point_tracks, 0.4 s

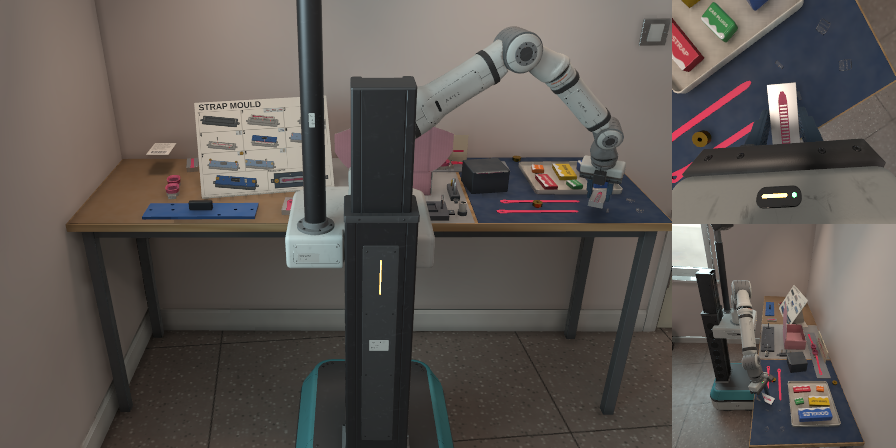R 761 -84 1863, 18 71 69, 87 22 -45, 39. Base. Camera 839, -1 -89 -45
0: (602.4, 162.0, 1.781)
1: (587.3, 191.9, 1.876)
2: (608.8, 196.0, 1.850)
base: (0.000, 0.000, 0.000)

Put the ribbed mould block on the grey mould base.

0: (595.8, 170.6, 1.678)
1: (585.5, 202.4, 1.770)
2: (603.4, 207.4, 1.741)
